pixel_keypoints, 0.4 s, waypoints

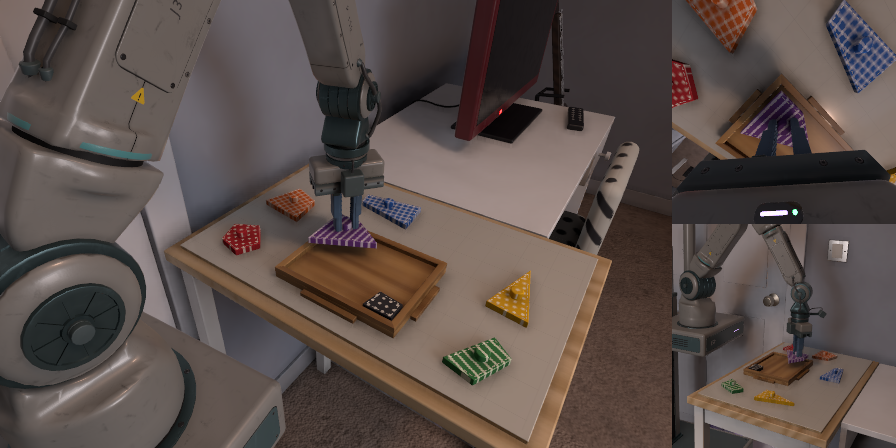R 17 -4 756, 1 81 59, 97 -15 20, 18. Camera 501, 0 -82 -58

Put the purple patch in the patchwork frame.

R509403502499499502518495501
